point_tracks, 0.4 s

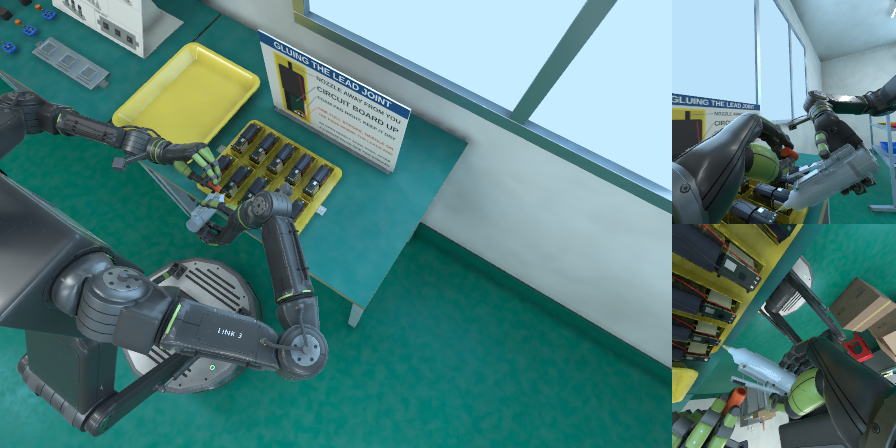R -311 -23 945, -90 -33 29, -10 79 60, 40, tips 15 19 124, 21 74 126, 4 74 126, -12 74 122, -27 71 109. L -298 -100 953, 67 71 21, -67 46 58, 4, tips 16 -37 124, 24 -60 126, 6 -51 123, -10 -43 56, -22 -42 51. Base. Camera 1797, 0 -36 -93
0: (247.0, 230.2, 0.910)
1: (204.1, 203.0, 0.926)
2: (206.6, 223.2, 0.963)
3: (0.015, 0.019, 0.124)
4: (0.021, 0.074, 0.126)
5: (0.004, 0.074, 0.126)
6: (-0.012, 0.074, 0.122)
7: (-0.027, 0.071, 0.109)
10: (174.5, 144.2, 0.928)
11: (209.5, 184.1, 0.960)
12: (214.3, 178.9, 0.946)
13: (0.016, -0.037, 0.124)
14: (0.024, -0.060, 0.126)
15: (0.006, -0.051, 0.123)
16: (-0.010, -0.043, 0.056)
17: (-0.022, -0.042, 0.051)
base: (0.000, 0.000, 0.000)

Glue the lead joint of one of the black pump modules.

0: (248.1, 229.8, 0.916)
1: (204.8, 206.0, 0.934)
2: (206.7, 220.8, 0.961)
3: (0.015, 0.037, 0.121)
4: (0.021, 0.063, 0.123)
5: (0.005, 0.069, 0.125)
6: (-0.013, 0.072, 0.121)
7: (-0.027, 0.070, 0.109)
10: (175.1, 145.6, 0.936)
11: (210.1, 184.8, 0.966)
12: (214.1, 180.6, 0.954)
13: (0.018, -0.046, 0.121)
14: (0.022, -0.049, 0.122)
15: (0.006, -0.052, 0.123)
